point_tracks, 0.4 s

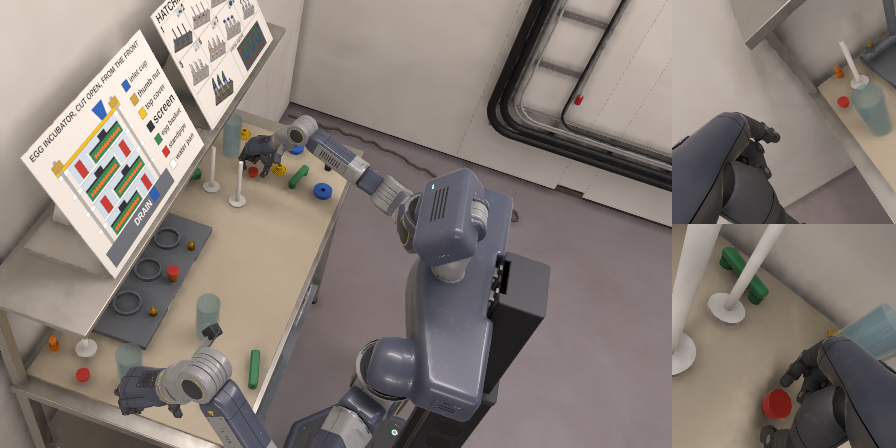R -241 -159 2034, -20 63 75, -91 -40 9, 27, tips 15 17 124, 15 76 125, 6 44 75, -10 40 66, -22 39 60. L -347 327 1276, -17 64 75, 95 32 -6, 72, tips 15 12 123, 15 -106 124, 7 -44 75, -10 -40 66, -21 -39 60. Base. Camera 2344, 17 -64 -75
0: (257.5, 139.5, 1.943)
1: (259.9, 172.1, 2.031)
2: (245.4, 165.7, 2.036)
3: (0.015, 0.017, 0.124)
4: (0.015, 0.076, 0.125)
5: (0.006, 0.044, 0.075)
6: (-0.010, 0.040, 0.066)
7: (-0.022, 0.039, 0.060)
10: (144.0, 369.2, 1.186)
11: (169.6, 409.3, 1.273)
12: (123.2, 392.5, 1.279)
13: (0.015, 0.012, 0.123)
14: (0.015, -0.106, 0.124)
15: (0.007, -0.044, 0.075)
16: (-0.010, -0.040, 0.066)
17: (-0.021, -0.039, 0.060)
base: (0.000, 0.000, 0.000)

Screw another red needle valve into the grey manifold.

0: (257.3, 140.1, 1.944)
1: (258.7, 172.2, 2.032)
2: (246.1, 166.7, 2.036)
3: (0.015, 0.022, 0.124)
4: (0.015, 0.072, 0.125)
6: (-0.011, 0.040, 0.066)
7: (-0.021, 0.039, 0.060)
10: (143.9, 369.4, 1.186)
11: (169.6, 409.6, 1.273)
12: (123.1, 392.8, 1.278)
14: (0.016, -0.106, 0.124)
16: (-0.010, -0.041, 0.066)
17: (-0.022, -0.038, 0.060)
